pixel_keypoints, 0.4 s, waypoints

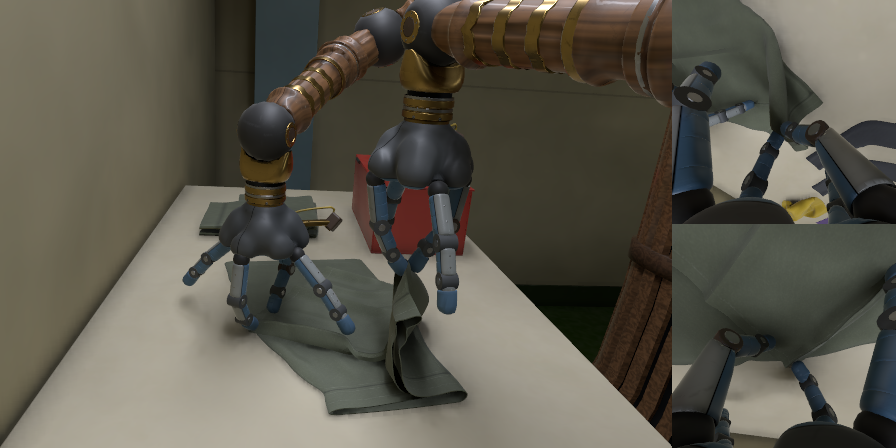R -115 137 817, -7 95 32, -44 26 -86, 40, tips 0 -30 179, 146 0 157, 0 30 179, -146 0 157. L 97 47 677, -6 95 32, 97 -1 22, 0, tips 0 7 178, 115 0 177, 0 -11 181, -116 0 177. Base. Camera 418, 7 -95 -32

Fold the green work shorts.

R419522497429616500405641495t500499500i500500501m500500500r500500500 L578424501575558501561558501t500480487i500500499m500536474r500500500
